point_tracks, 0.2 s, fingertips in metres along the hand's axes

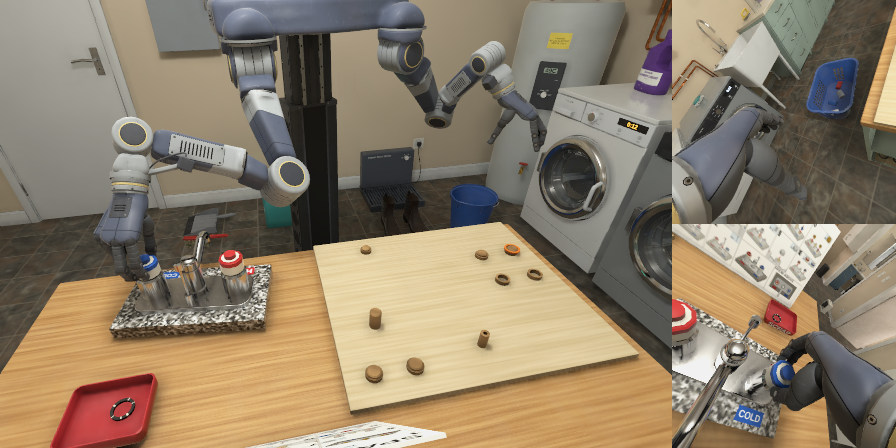R -359 80 678, 1 84 54, -2 54 -84, 34, tips 14 20 124, 24 69 125, 6 69 125, -10 43 56, -22 42 51. L 491 -222 995, 2 84 55, -89 -24 40, 96, tips 15 12 123, 21 -106 124, 4 -106 125, -13 -107 122, -28 -104 102. Base. Camera 539, -2 -84 -55
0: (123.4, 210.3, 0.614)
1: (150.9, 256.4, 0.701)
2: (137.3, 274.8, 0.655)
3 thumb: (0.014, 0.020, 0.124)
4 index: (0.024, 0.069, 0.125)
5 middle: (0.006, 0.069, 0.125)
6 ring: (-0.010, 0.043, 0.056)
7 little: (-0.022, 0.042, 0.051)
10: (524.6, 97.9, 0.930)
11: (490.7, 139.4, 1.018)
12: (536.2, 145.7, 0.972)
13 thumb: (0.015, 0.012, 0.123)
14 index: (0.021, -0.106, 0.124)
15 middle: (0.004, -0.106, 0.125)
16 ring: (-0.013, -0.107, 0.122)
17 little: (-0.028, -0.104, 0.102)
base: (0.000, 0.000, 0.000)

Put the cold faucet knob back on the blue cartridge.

0: (123.8, 213.6, 0.616)
1: (150.2, 261.0, 0.698)
2: (140.5, 274.6, 0.665)
3 thumb: (0.018, 0.057, 0.111)
4 index: (0.022, 0.051, 0.119)
5 middle: (0.006, 0.051, 0.118)
6 ring: (-0.010, 0.042, 0.056)
7 little: (-0.021, 0.041, 0.051)
10: (524.6, 97.9, 0.928)
11: (490.7, 139.4, 1.017)
12: (536.2, 145.8, 0.971)
